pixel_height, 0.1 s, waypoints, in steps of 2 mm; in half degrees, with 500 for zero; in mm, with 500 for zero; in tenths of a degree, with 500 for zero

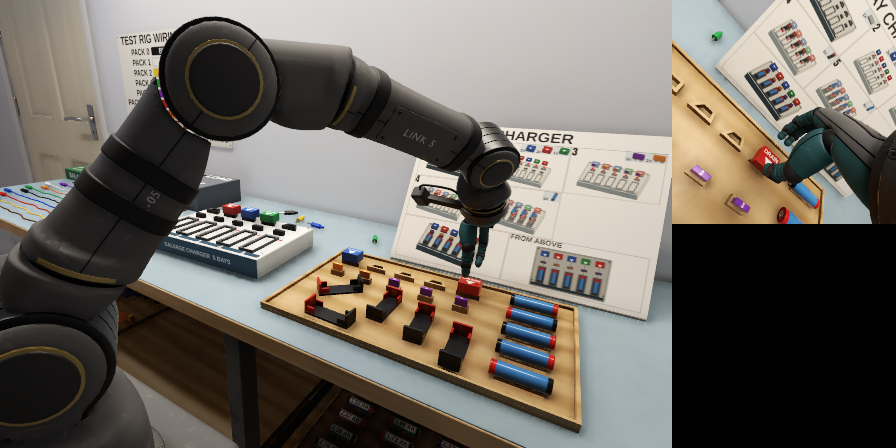R 224 249 547, -1 100 0, 52 0 86, 38, tips 13 14 104, 18 65 105, 3 65 106. Base. Camera 1130, 1 32 95, 100 -3 0

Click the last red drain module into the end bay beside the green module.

R471270435500501499500t500499500i500499500m500500500 B501501501
